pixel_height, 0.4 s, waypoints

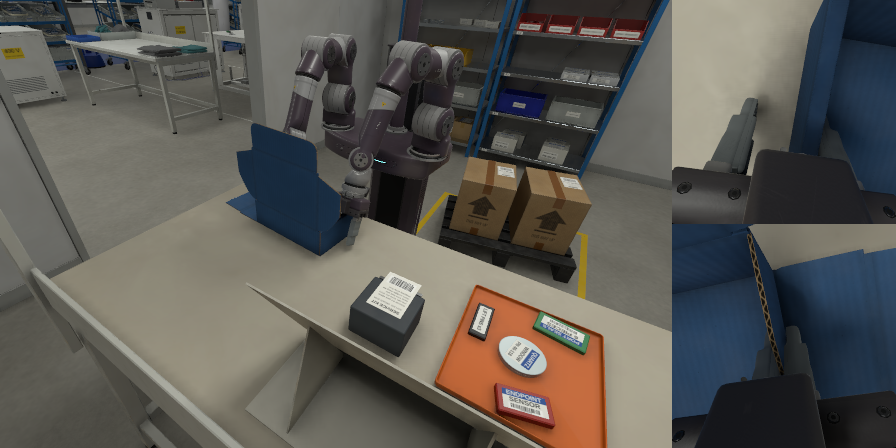R -175 572 922, -27 90 -34, -78 1 63, 6. L 42 568 770, -18 93 -33, -78 7 63, 48. Base. Camera 592, 2 56 83, 100 -4 0

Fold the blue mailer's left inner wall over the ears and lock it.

R273209013500500500494 L337236024499499504500 B500500500
